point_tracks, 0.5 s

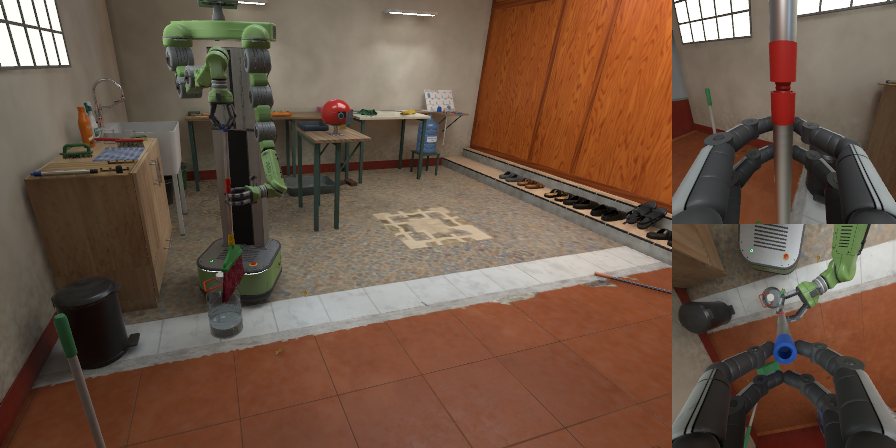R -463 -401 1551, -3 92 39, 100 0 8, 18, tips 18 -16 146, 18 18 147, -18 5 143, -18 -7 143. L -482 -116 1693, -78 22 -58, -62 -32 72, 13, tips 18 13 146, 18 -16 145, -18 -15 146, -18 14 146. Base. Camera 1347, 2 -92 -39
0: (219.7, 94.8, 1.505)
1: (217.7, 125.5, 1.550)
2: (227.1, 125.6, 1.553)
3: (0.018, -0.016, 0.146)
4: (0.018, 0.018, 0.147)
5: (-0.018, 0.005, 0.143)
6: (-0.018, -0.007, 0.143)
10: (252.0, 192.5, 1.763)
11: (226.1, 196.3, 1.705)
12: (229.2, 198.3, 1.681)
13: (0.018, 0.013, 0.146)
14: (0.018, -0.016, 0.145)
15: (-0.018, -0.015, 0.146)
16: (-0.018, 0.014, 0.146)
base: (0.000, 0.000, 0.000)

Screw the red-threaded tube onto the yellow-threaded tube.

0: (216.2, 94.9, 1.514)
1: (218.5, 125.0, 1.570)
2: (219.7, 125.9, 1.552)
3: (0.019, -0.005, 0.142)
4: (0.018, 0.001, 0.140)
5: (-0.018, 0.002, 0.141)
6: (-0.018, -0.002, 0.141)
10: (252.0, 192.4, 1.762)
11: (226.7, 196.5, 1.700)
12: (228.6, 197.7, 1.686)
13: (0.018, -0.012, 0.132)
14: (0.018, 0.019, 0.125)
15: (-0.018, 0.021, 0.125)
16: (-0.018, -0.020, 0.126)
